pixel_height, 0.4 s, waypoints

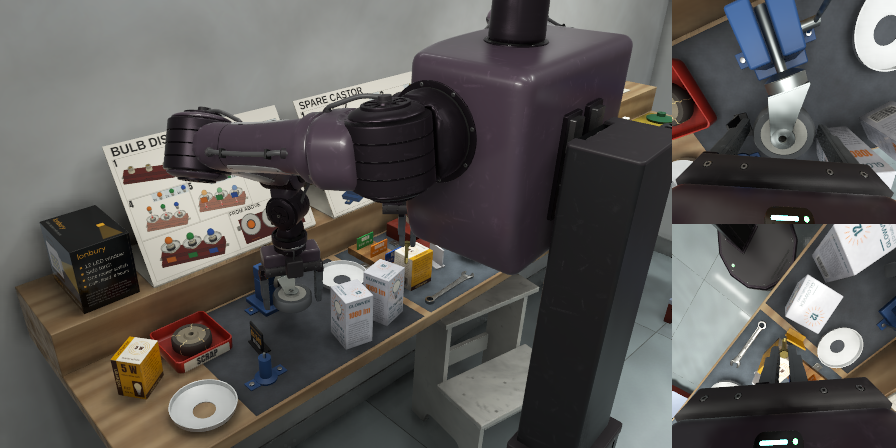R 147 656 1155, 0 100 1, -100 0 5, 12. L -95 732 1050, 0 100 0, 96 0 28, 96. Base. Camera 810, 0 47 88, 100 1 0

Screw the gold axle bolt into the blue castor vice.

R406239156500500500488 L291293090500500500500 B500500500
